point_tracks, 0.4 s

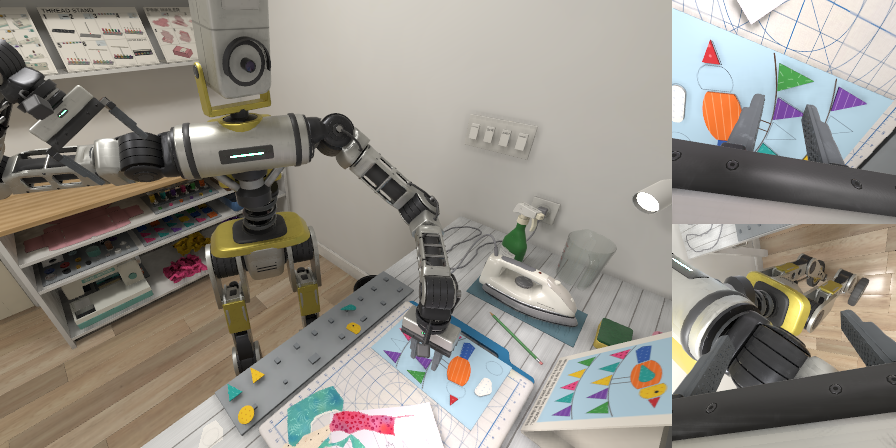R -427 -134 634, 51 56 65, -53 80 -27, 110. L 204 308 739, 3 84 54, -78 -32 54, 40. Base. Camera 1489, -2 -84 -54
0: (52.5, 106.6, 0.556)
1: (141.4, 131.0, 0.652)
2: (94.4, 180.3, 0.617)
10: (430.6, 321.8, 0.675)
11: (411.9, 350.3, 0.755)
12: (436.1, 364.4, 0.723)
base: (0.000, 0.000, 0.000)

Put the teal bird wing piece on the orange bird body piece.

0: (52.2, 106.7, 0.556)
1: (141.2, 131.1, 0.652)
2: (94.1, 180.4, 0.617)
10: (390.6, 291.9, 0.751)
11: (378.6, 318.9, 0.836)
12: (395.9, 333.7, 0.796)
